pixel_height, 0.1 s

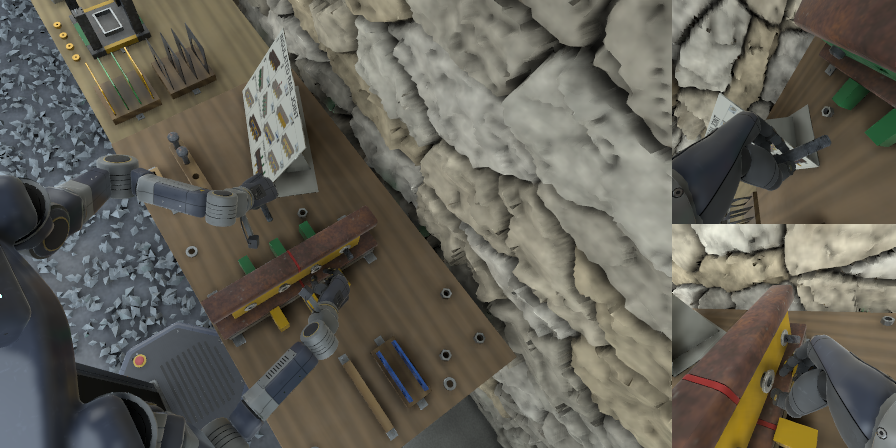R 37 1195 369, -40 71 59, 83 0 56, 10, tips 15 29 124, 15 65 125, 7 43 74, -10 40 66, -22 39 59. L -132 1116 554, -21 92 34, -84 1 -55, 3, tips 16 -35 124, 16 -60 125, 7 -45 62, -10 -43 56, -22 -42 51. Base. Camera 1286, 6 91 40, 100 -7 0

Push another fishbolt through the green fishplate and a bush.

R320274090500500500499t499501500i500500500m499500500r500500500l500500500 L274206178485500488497t506462479i509540477m500500500r500501500l500500500 B500500500
